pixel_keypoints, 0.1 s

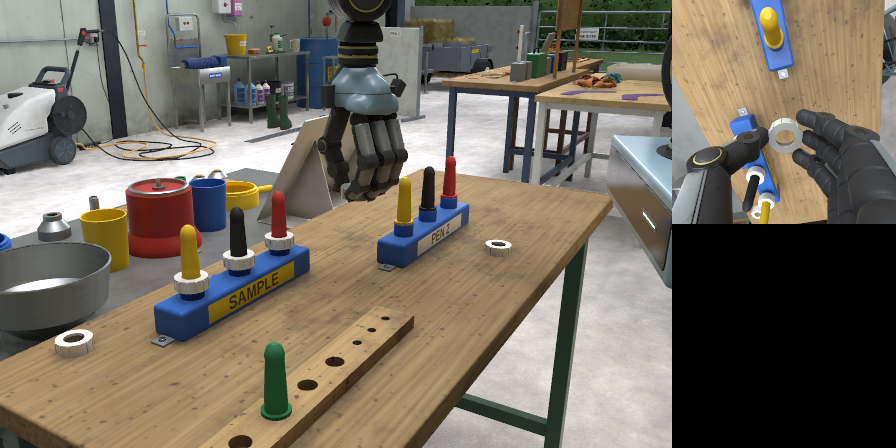R 30 -65 1009, -1 95 31, 66 24 -72, 41, tips 0 -31 176, 30 24 177, 0 33 179, -30 23 177. Base. Camera 425, 0 -95 -31

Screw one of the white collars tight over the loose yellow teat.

R537303529524413519547420537t500506499i500500500m500491498r500501501 B500500500
